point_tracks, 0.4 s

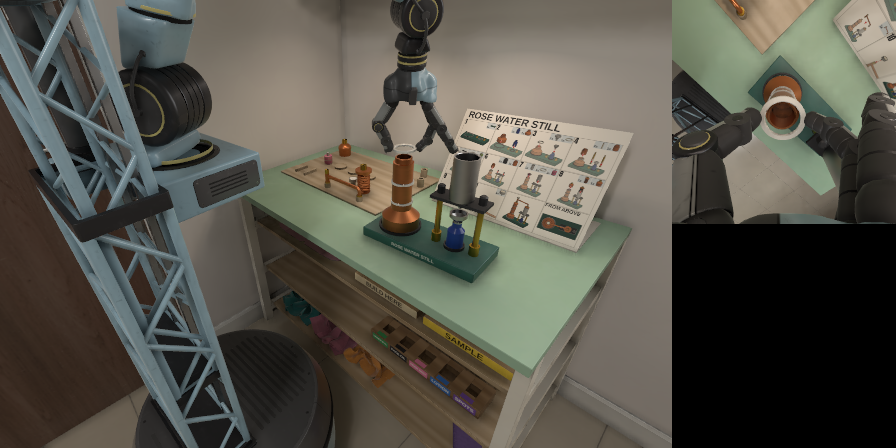R 168 -195 836, 6 75 66, 100 -1 -7, 51, tips 0 -40 176, 30 103 173, 0 35 178, -30 108 170. Base. Camera 1285, -5 -85 -52
0: (408.3, 92.6, 0.757)
1: (389.4, 142.7, 0.839)
2: (419.3, 141.8, 0.834)
3: (0.000, -0.040, 0.176)
4: (0.030, 0.103, 0.173)
5: (0.000, 0.035, 0.178)
6: (-0.030, 0.108, 0.170)
base: (0.000, 0.000, 0.000)

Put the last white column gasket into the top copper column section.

0: (407.6, 96.8, 0.760)
1: (392.1, 146.3, 0.841)
2: (415.6, 145.6, 0.836)
3: (0.000, -0.034, 0.175)
4: (0.030, 0.108, 0.170)
5: (0.000, 0.026, 0.177)
6: (-0.030, 0.108, 0.171)
